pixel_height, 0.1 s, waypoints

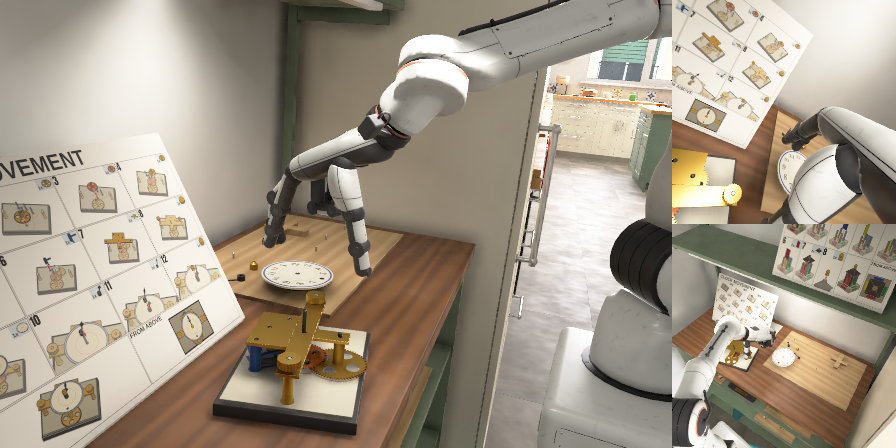R -10 270 771, -2 100 3, -83 -4 55, 136, tips 22 -13 176, 33 145 178, 9 145 178, -14 57 93, -30 55 84. Camera 390, 2 29 96, 100 -7 0

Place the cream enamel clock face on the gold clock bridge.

R312244118500476501500t500500500i500500500m501500500r500500500l500500500
